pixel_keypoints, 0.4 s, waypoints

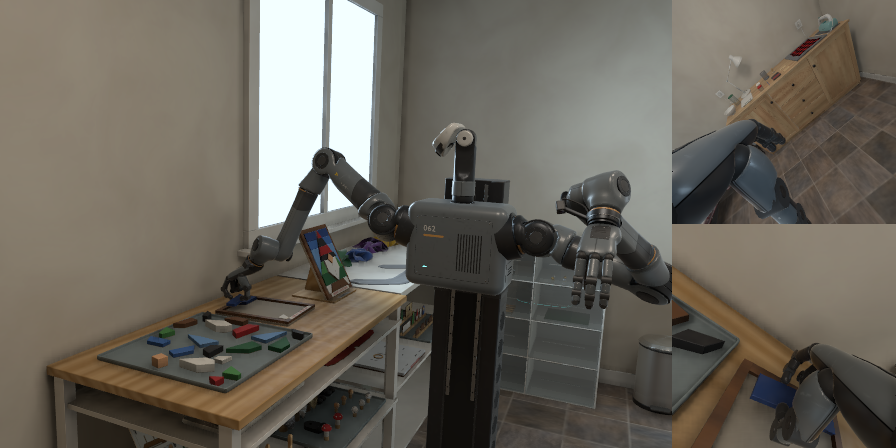R -340 260 1954, -3 99 15, -86 -10 51, 14, tips 17 25 108, 26 67 110, 6 45 65, -13 42 58. L 488 133 1110, -3 99 15, 47 -12 87, 96, tips 17 13 122, 29 -106 123, 6 -107 125, -18 -107 121. Base. Camera 603, 3 -99 -15

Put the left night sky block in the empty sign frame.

R400562496402614498397612495t501503499i500496498m500500500r500499501 L753510500 B500500500
